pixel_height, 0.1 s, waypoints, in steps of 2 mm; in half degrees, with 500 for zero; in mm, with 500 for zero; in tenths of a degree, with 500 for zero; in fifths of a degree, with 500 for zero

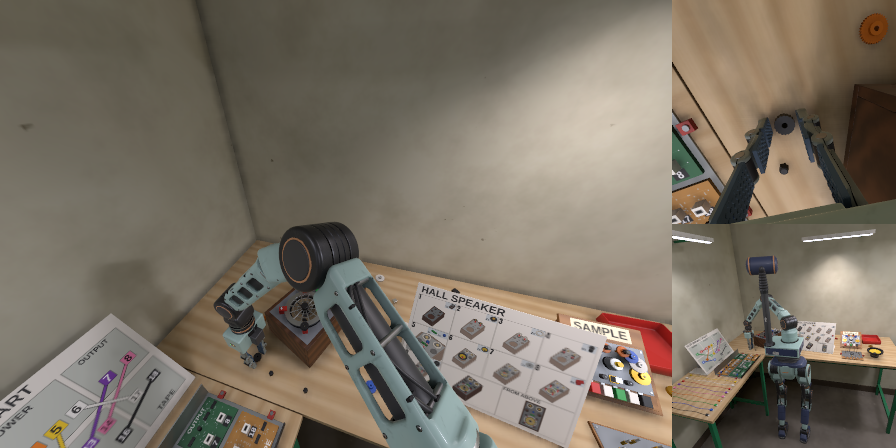R -254 752 351, 0 100 1, 41 -1 91, 36. Base. Head 17 35. Camera 1575, 0 57 82, 100 0 0

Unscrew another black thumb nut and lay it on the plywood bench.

R255352419500499500501 B500500500
